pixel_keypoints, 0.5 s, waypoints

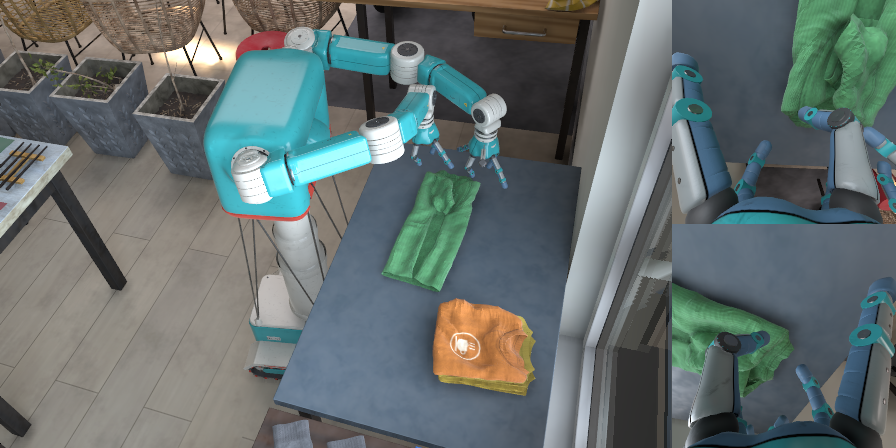R 266 -200 1871, 16 68 72, 69 -60 41, 46, tips 0 -29 123, 96 0 109, 0 29 123, -93 0 111. L 414 -156 1804, 8 65 75, -84 45 -31, 46, tips 0 30 123, 96 0 108, 0 -30 123, -93 0 111. Base. Camera 1369, -12 -66 -74

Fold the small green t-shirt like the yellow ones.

R590364513587420512598401513t500500500i500500500m500500500r497500497 L642386517629438517647425516t500500500i500500500m500500500r497500497 B500500500
